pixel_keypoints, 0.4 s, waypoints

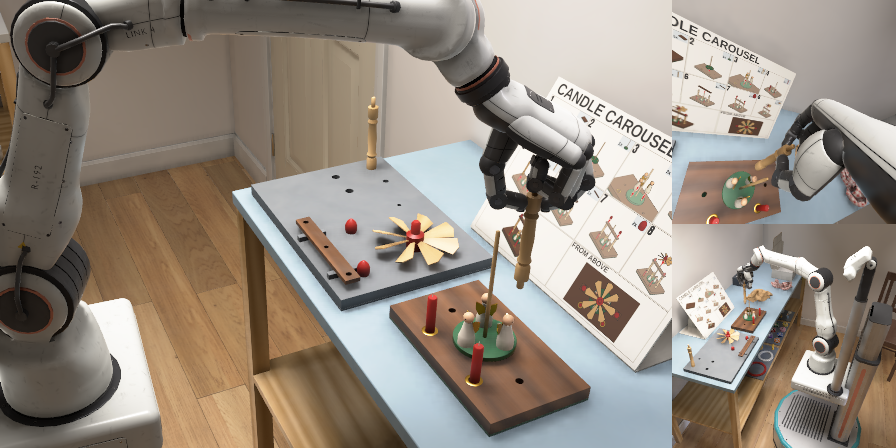R 254 -14 1056, 2 85 53, 100 3 -8, 4, tips 24 48 154, 26 83 157, 9 64 89, -15 60 80, -31 59 72. Base. Camera 1609, 0 -85 -53

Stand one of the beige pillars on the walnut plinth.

R712437456693565458709566458t501509496i502491495m500500500r500500500l501499501 B500500500
